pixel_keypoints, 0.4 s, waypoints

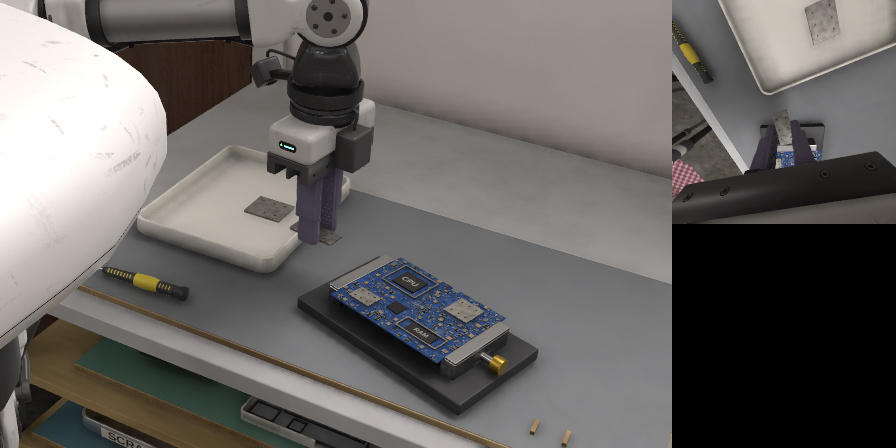R -18 0 930, -6 85 52, 55 -40 73, 19. Camera 562, 7 -85 -52

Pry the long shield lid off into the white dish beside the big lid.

R431300570423463574433451558
